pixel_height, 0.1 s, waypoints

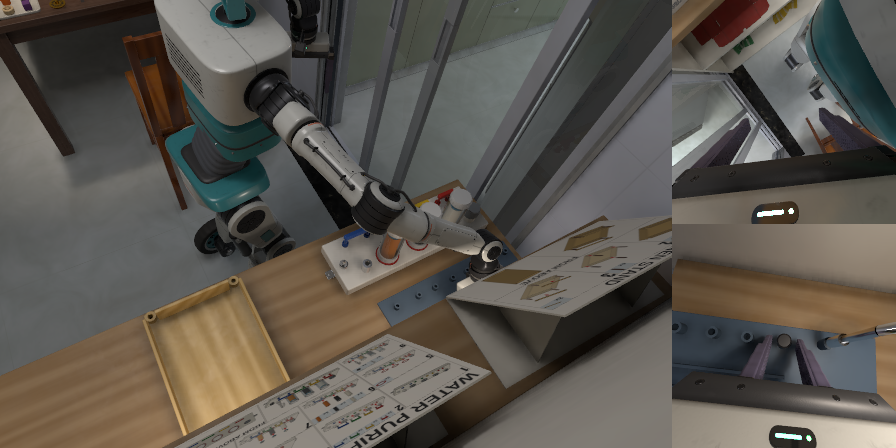R 479 1127 409, 22 88 -42, -88 0 -48, 44. L -12 936 1030, 1 100 0, -100 1 -8, 128. Base. Camera 1164, 8 85 52, 100 -9 0

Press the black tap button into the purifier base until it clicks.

R481328029500500500500 L301086228500501500500 B500500500
